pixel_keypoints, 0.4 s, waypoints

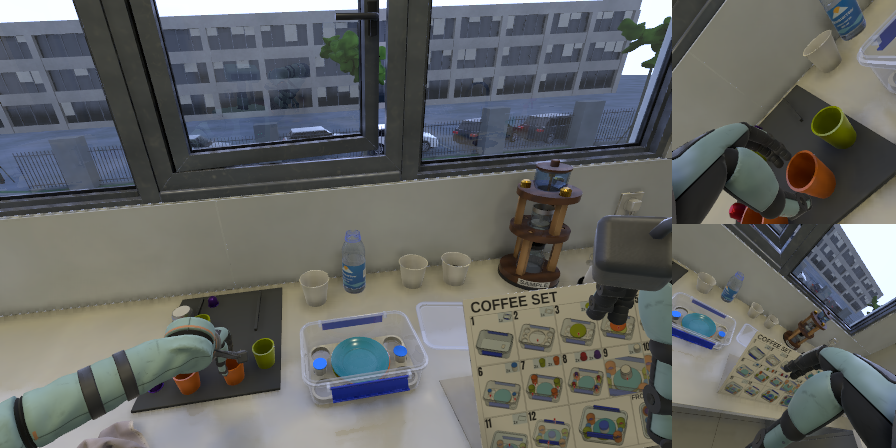R 194 89 210, 6 90 43, 38 -41 83, 81, tips 13 -10 103, 18 89 104, 3 90 105. L -239 296 689, 3 85 52, 19 51 -84, 41, tips 12 -13 105, 18 -66 105, 4 -67 105. Base. Camera 1393, -5 -90 -43

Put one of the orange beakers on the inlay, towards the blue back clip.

R865440499 L377644500389718504392686496t500497500i500503500m500502500 B500500500
